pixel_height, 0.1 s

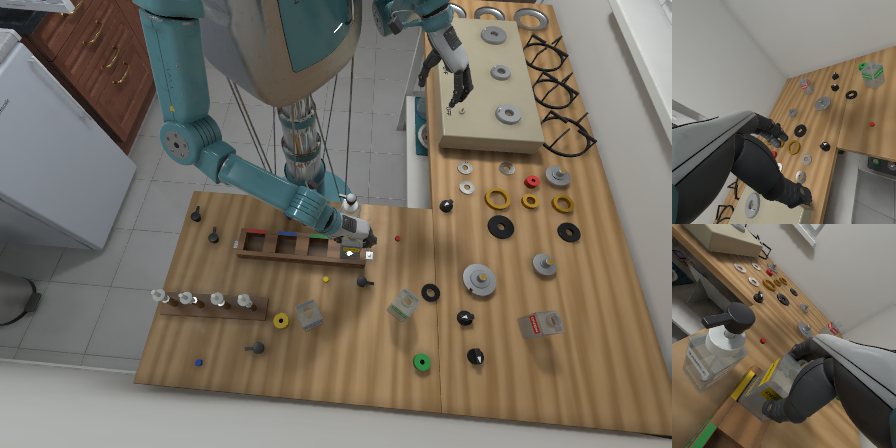R 46 791 325, -1 100 0, 100 1 -8, 48, tips 15 15 124, 24 78 125, 6 78 125. L 243 559 608, 0 100 0, -75 0 66, 74, tips 15 -2 125, 24 -91 126, 6 -91 125. Base. Camera 893, 1 90 43, 100 -1 0

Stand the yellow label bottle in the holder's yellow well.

R350240100500500500502t500498500i500500500m500500500 L438090334500500500501t500500500i500500500m501500500 B500500500
